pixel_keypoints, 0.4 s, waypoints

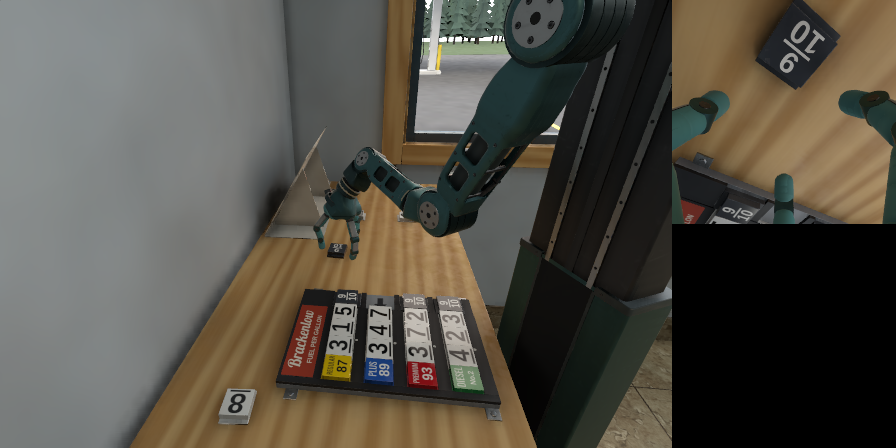R 19 58 989, 2 90 43, 100 2 -9, 98, tips 0 -57 153, 50 29 153, -49 28 153. Base. Camera 573, -1 -89 -47

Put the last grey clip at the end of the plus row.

R500465558479518564521524552t500500500i501501500m500500500 B500500500
